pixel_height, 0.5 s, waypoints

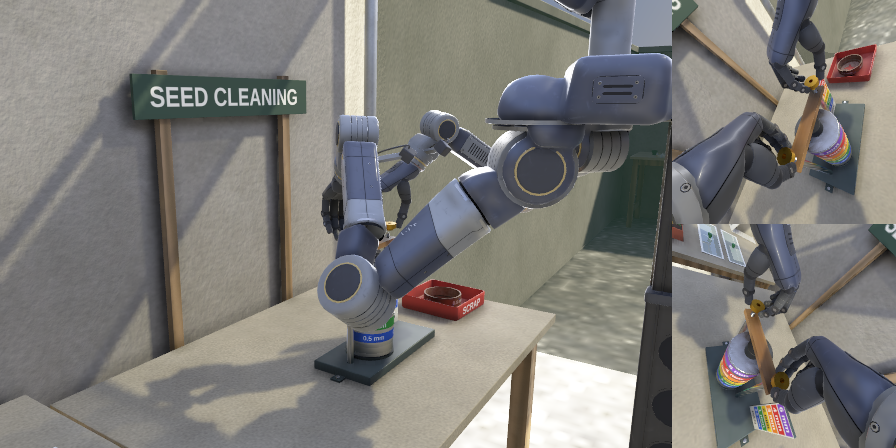R 117 268 1238, 0 100 0, -98 0 -18, 21, tips 16 26 124, 22 62 126, 4 63 126, -13 54 122, -28 57 109. L 31 268 1116, 0 100 0, 17 0 -98, 21, tips 15 -28 124, 21 -63 126, 4 -65 126, -13 -57 122, -28 -59 109. Base. Camera 561, 0 21 98, 100 0 0

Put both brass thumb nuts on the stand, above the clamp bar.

R386225286500500500485t502518495i499488496m500494498l500501500 L352239284500500500485t502483495i499512496m500506498r500499500l500500500 B500500500
